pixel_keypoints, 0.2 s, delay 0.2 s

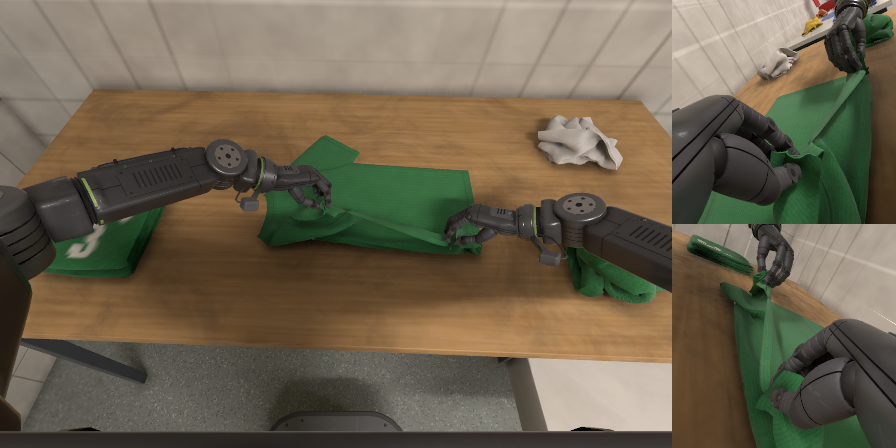R 236 34 642, -46 56 69, -75 -66 3, 0, tips 11 40 101, 16 51 105, 4 51 106, -11 45 102, -23 46 92. L -33 -38 653, 42 61 67, -83 55 2, 0, tips 14 -39 102, 19 -52 105, 3 -51 105, -11 -45 103, -24 -47 92. Base. Head 0 55. Camera 1395, 0 -57 -82

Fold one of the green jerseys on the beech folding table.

R677486482623537484615521484t505522487i500483493m501490495r500499500l500500500 L440416468479479466484471466t502478487i498518492m501510496r500499500 B500500500
